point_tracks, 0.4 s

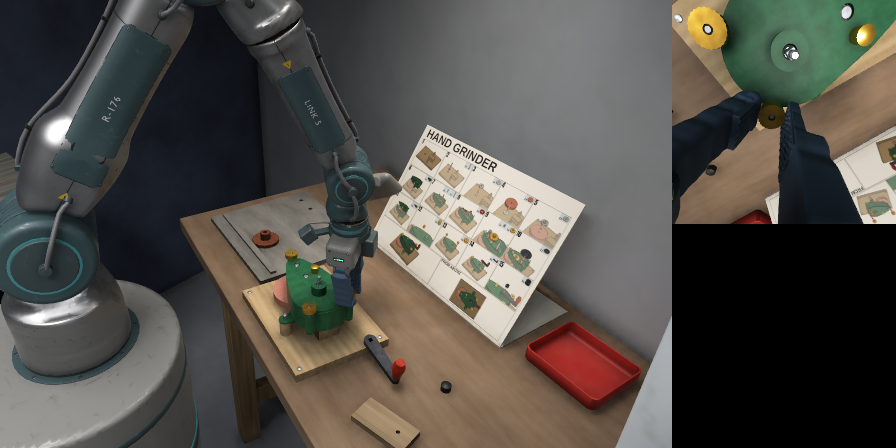R 28 116 1027, 4 77 64, 31 -61 72, 23. Base. Camera 759, 1 -84 -54
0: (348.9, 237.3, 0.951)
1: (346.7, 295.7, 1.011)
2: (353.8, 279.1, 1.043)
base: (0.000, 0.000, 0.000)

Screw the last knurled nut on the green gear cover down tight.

0: (346.9, 237.2, 0.952)
1: (346.6, 292.8, 1.018)
2: (361.4, 286.4, 1.027)
